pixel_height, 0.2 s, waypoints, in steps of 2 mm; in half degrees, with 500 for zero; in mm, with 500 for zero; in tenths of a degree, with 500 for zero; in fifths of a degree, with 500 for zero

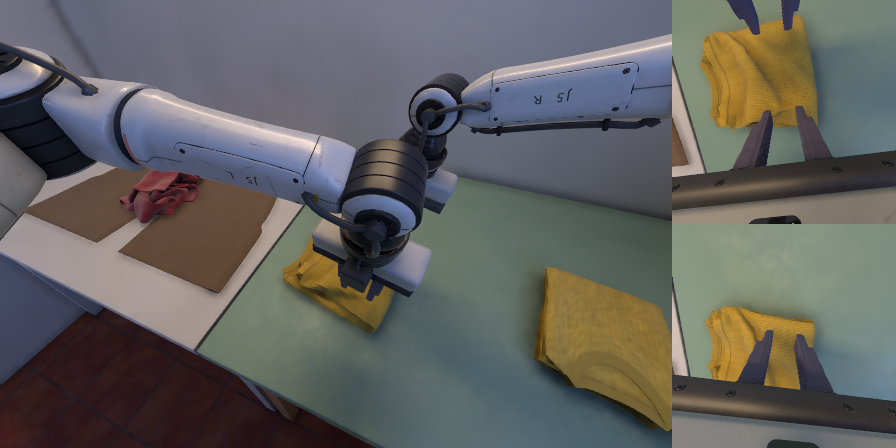R 99 381 352, -12 99 8, 88 14 -46, 33. L 38 378 233, 0 97 26, 89 12 -45, 35. Base. Head 3 45. Camera 1261, 0 71 71, 100 0 0

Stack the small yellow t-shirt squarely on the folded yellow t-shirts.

R393242433499499501500 L368294434500499501500 B500500500 E500500
